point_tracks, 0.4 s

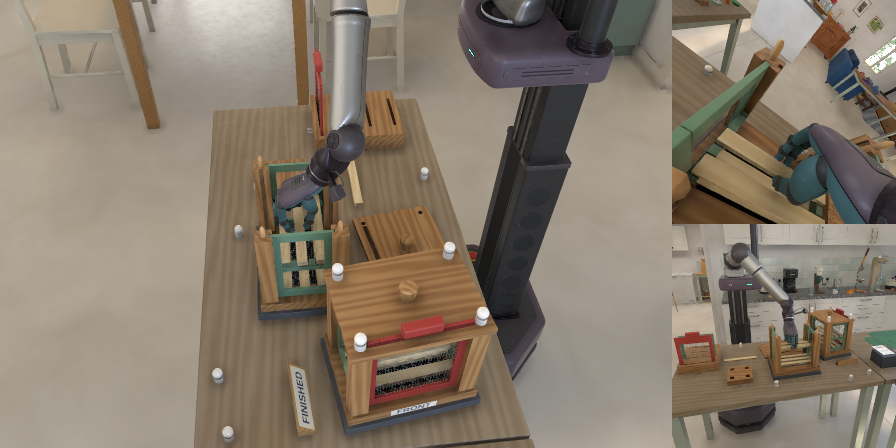R -82 4 1317, 5 69 73, -100 9 -2, 16, tips 13 30 124, 24 60 125, 6 61 125, -10 43 56, -22 42 51. Base. Camera 1915, 0 -70 -72
0: (291.6, 184.5, 1.230)
1: (305.5, 224.3, 1.318)
2: (289.1, 225.8, 1.317)
3: (0.013, 0.030, 0.124)
4: (0.024, 0.060, 0.125)
5: (0.006, 0.061, 0.125)
6: (-0.010, 0.043, 0.056)
7: (-0.022, 0.042, 0.051)
base: (0.000, 0.000, 0.000)

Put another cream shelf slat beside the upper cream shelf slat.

0: (296.0, 184.6, 1.231)
1: (303.4, 225.1, 1.319)
2: (293.8, 225.7, 1.317)
3: (0.018, 0.065, 0.108)
4: (0.021, 0.042, 0.118)
5: (0.005, 0.043, 0.117)
6: (-0.011, 0.043, 0.056)
7: (-0.021, 0.041, 0.052)
